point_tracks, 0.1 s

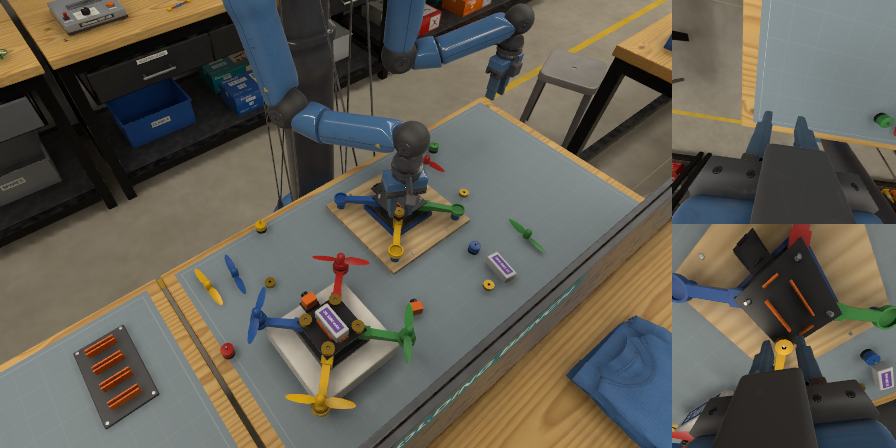R 156 -36 1097, 0 62 79, 98 -15 12, 33. L 479 -396 1348, 0 62 78, -79 48 -38, 33. Base. Camera 1720, 0 -62 -78
0: (404.6, 173.7, 1.003)
1: (388.2, 209.9, 1.094)
2: (409.2, 206.6, 1.101)
10: (506.2, 54.7, 1.254)
11: (488.4, 94.6, 1.338)
12: (500.0, 88.0, 1.358)
base: (0.000, 0.000, 0.000)

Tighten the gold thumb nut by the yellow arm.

0: (404.6, 173.6, 1.003)
1: (388.2, 209.8, 1.094)
2: (409.2, 206.5, 1.100)
